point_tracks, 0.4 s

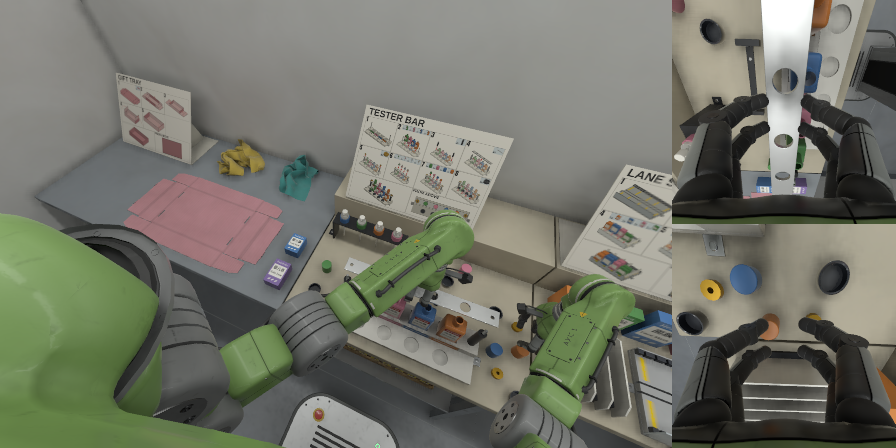R 512 298 750, -1 61 80, 34 -74 57, 32, tips 18 -24 147, 18 24 147, -18 24 146, -18 -24 147. L 213 168 734, 1 59 81, -40 74 -54, 33, tips 19 25 146, 18 -24 146, -18 -24 146, -18 25 146. Base. Camera 850, 0 -61 -80
0: (556.4, 320.3, 0.655)
1: (528.2, 345.1, 0.735)
2: (527.3, 325.9, 0.765)
3: (0.018, -0.024, 0.147)
4: (0.018, 0.024, 0.147)
5: (-0.018, 0.024, 0.146)
6: (-0.018, -0.024, 0.147)
10: (428.7, 266.0, 0.638)
11: (414.5, 296.8, 0.720)
12: (419.5, 279.1, 0.748)
13: (0.019, 0.025, 0.146)
14: (0.018, -0.024, 0.146)
15: (-0.018, -0.024, 0.146)
16: (-0.018, 0.025, 0.146)
base: (0.000, 0.000, 0.000)

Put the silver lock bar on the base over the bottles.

0: (557.5, 307.9, 0.692)
1: (530.3, 332.4, 0.773)
2: (530.8, 315.0, 0.802)
3: (0.018, -0.023, 0.147)
5: (-0.018, 0.024, 0.147)
6: (-0.018, -0.023, 0.147)
10: (425.5, 276.7, 0.632)
11: (411.8, 304.5, 0.717)
12: (415.6, 291.3, 0.738)
13: (0.018, 0.000, 0.136)
14: (0.018, 0.011, 0.129)
15: (-0.018, 0.012, 0.128)
16: (-0.018, -0.010, 0.129)
